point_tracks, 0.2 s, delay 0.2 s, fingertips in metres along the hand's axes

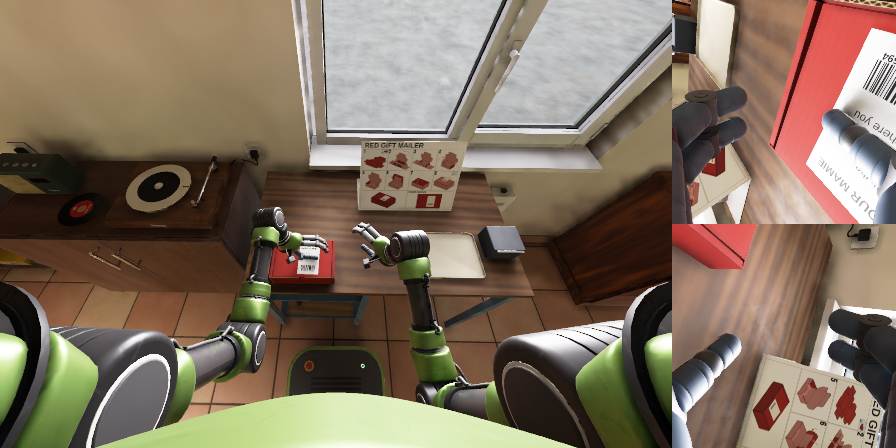R 84 49 821, -54 -27 80, -34 -80 -50, 59, tips 0 -39 146, 12 38 147, -12 38 147. L -60 103 888, 82 33 47, -57 57 59, 51, tips 0 35 146, 12 -33 147, -12 -33 146. Base. Head 0 58. Camera 917, 0 -53 -85
0: (385.6, 250.7, 0.725)
1: (363.6, 246.7, 0.841)
2: (356.8, 228.5, 0.801)
3 thumb: (0.000, -0.039, 0.146)
4 index: (0.012, 0.038, 0.147)
5 middle: (-0.012, 0.038, 0.147)
10: (288.2, 241.5, 0.832)
11: (313.2, 256.2, 0.909)
12: (323.7, 246.4, 0.867)
13 thumb: (0.000, 0.035, 0.146)
14 index: (0.012, -0.033, 0.147)
15 middle: (-0.012, -0.033, 0.146)
base: (0.000, 0.000, 0.000)
head: (0.000, 1.011)

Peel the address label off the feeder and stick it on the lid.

0: (385.5, 250.5, 0.726)
1: (363.6, 246.6, 0.842)
2: (356.7, 228.3, 0.802)
10: (289.9, 232.4, 0.854)
11: (313.1, 248.3, 0.937)
12: (325.6, 236.2, 0.885)
13 thumb: (0.000, 0.051, 0.146)
14 index: (0.012, -0.032, 0.146)
15 middle: (-0.012, -0.032, 0.147)
